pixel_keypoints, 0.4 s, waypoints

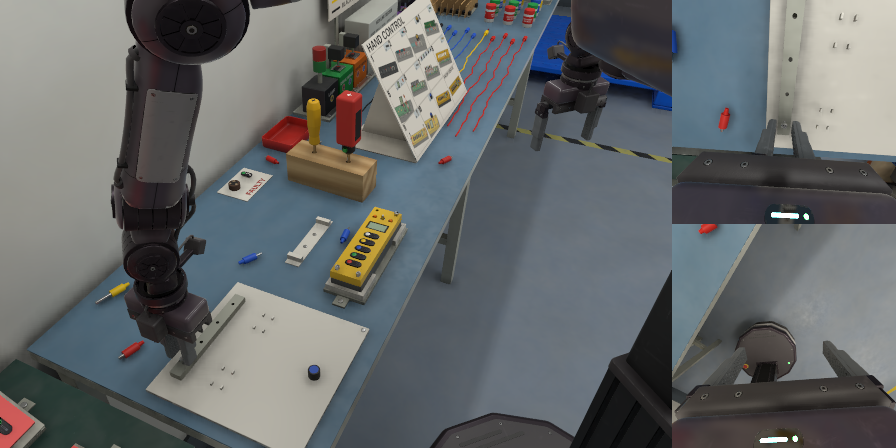R 450 -171 1092, 1 78 63, 94 -21 25, 110. L -235 194 830, 1 78 63, 90 26 -34, 22. Base. Camera 1493, -1 -78 -63

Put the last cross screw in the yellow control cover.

R739286500696380500750363500 L330611506357700504335686505 B500500500
